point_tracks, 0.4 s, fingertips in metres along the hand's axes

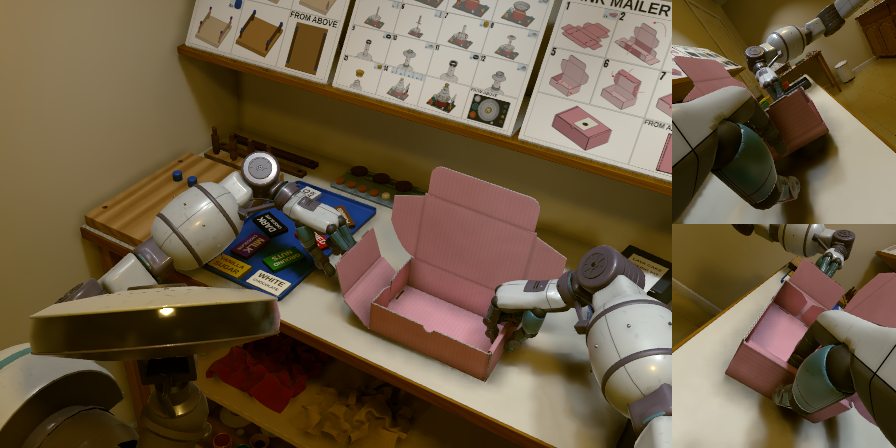R 316 217 1413, -12 76 64, -84 -42 33, 0, tips 21 49 154, 24 75 154, 9 57 77. L 7 88 1552, 39 87 30, -76 12 64, 19, tips 21 -31 153, 23 -85 155, 9 -54 92. Base. Camera 1852, 0 -82 -57
0: (522.4, 294.5, 1.336)
1: (509.2, 341.8, 1.409)
2: (499.4, 336.8, 1.416)
3 thumb: (0.021, 0.049, 0.154)
4 index: (0.024, 0.075, 0.154)
5 middle: (0.009, 0.057, 0.077)
10: (315.0, 215.0, 1.516)
11: (331.3, 266.8, 1.565)
12: (345.7, 265.3, 1.540)
13 thumb: (0.021, -0.031, 0.153)
14 index: (0.023, -0.085, 0.155)
15 middle: (0.009, -0.054, 0.092)
base: (0.000, 0.000, 0.000)

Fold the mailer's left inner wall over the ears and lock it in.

0: (521.1, 300.6, 1.346)
1: (507.9, 348.0, 1.419)
2: (497.9, 342.8, 1.425)
3 thumb: (0.023, 0.059, 0.151)
4 index: (0.024, 0.073, 0.153)
5 middle: (0.009, 0.056, 0.079)
10: (327.5, 216.7, 1.503)
11: (351.5, 268.8, 1.539)
12: (365.1, 264.4, 1.512)
13 thumb: (0.021, -0.030, 0.153)
14 index: (0.022, -0.086, 0.155)
